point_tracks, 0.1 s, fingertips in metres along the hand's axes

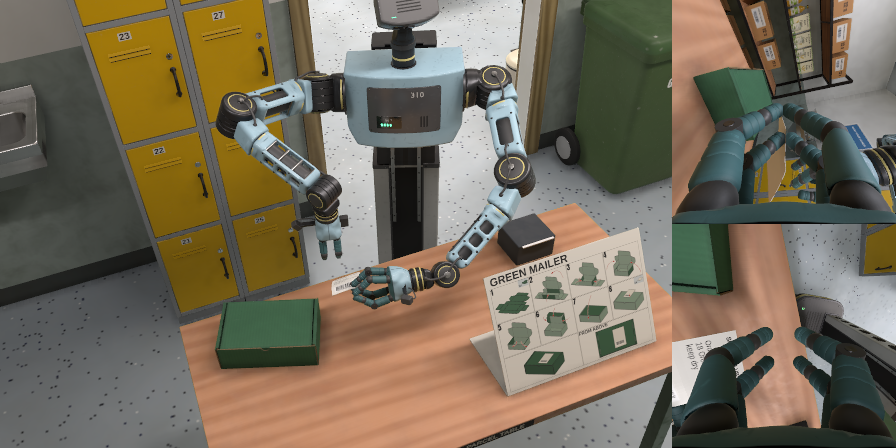R -14 68 1835, 7 65 75, -11 -75 66, 22, tips 19 -19 131, 19 19 131, -19 18 131, -19 -19 131. L 53 165 1705, -98 18 1, -16 -88 -45, 0, tips 19 5 130, 19 -8 130, -19 -5 131, -19 8 131. Base. Camera 2223, -8 -75 -65
0: (326.2, 218.9, 1.745)
1: (330.5, 254.6, 1.822)
2: (328.8, 242.6, 1.849)
3 thumb: (0.019, -0.019, 0.131)
4 index: (0.019, 0.019, 0.131)
5 middle: (-0.019, 0.018, 0.131)
6 ring: (-0.019, -0.019, 0.131)
10: (404.0, 281.1, 1.704)
11: (355.6, 286.5, 1.701)
12: (356.9, 293.2, 1.710)
13 thumb: (0.019, 0.005, 0.130)
14 index: (0.019, -0.008, 0.130)
15 middle: (-0.019, -0.005, 0.131)
16 ring: (-0.019, 0.008, 0.131)
base: (0.000, 0.000, 0.000)

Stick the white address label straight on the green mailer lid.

0: (326.6, 218.7, 1.745)
1: (330.8, 254.4, 1.822)
2: (329.1, 242.3, 1.849)
5 middle: (-0.019, 0.019, 0.131)
6 ring: (-0.019, -0.020, 0.131)
10: (404.3, 280.9, 1.704)
11: (356.0, 286.2, 1.701)
12: (357.2, 292.9, 1.710)
13 thumb: (0.019, 0.002, 0.129)
14 index: (0.019, -0.005, 0.128)
15 middle: (-0.019, 0.000, 0.129)
16 ring: (-0.019, 0.004, 0.129)
base: (0.001, -0.002, -0.003)
